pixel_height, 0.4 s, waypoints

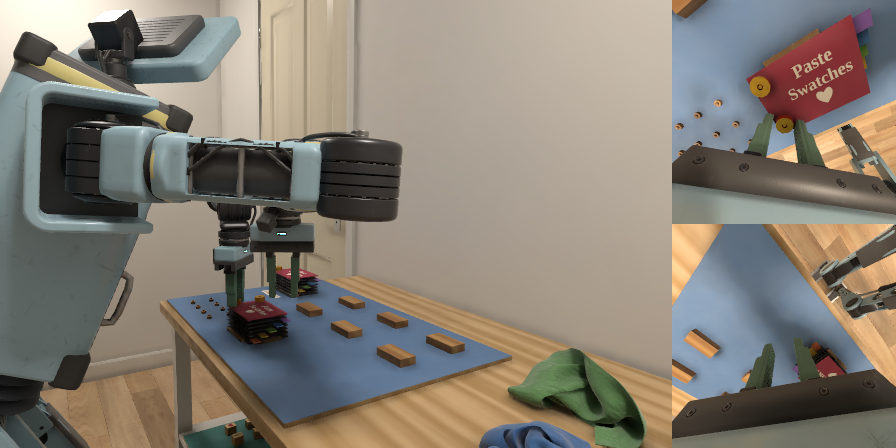R -94 216 842, 0 100 0, -100 0 -1, 28. L -220 283 1028, 0 100 -1, -18 -1 -98, 30. Base. Camera 358, 0 11 99, 100 -1 0

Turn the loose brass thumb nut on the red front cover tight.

R283289142 L235296078500400500500
